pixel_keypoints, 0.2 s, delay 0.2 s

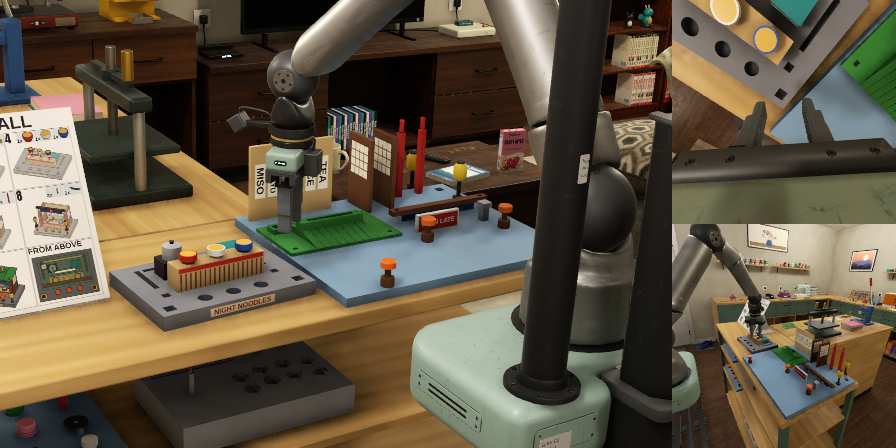R -71 -8 1675, -4 93 36, 25 -34 91, 40. Base. Camera 701, 4 -94 -35

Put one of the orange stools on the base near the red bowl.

R527388499516509499531492497 B500500500
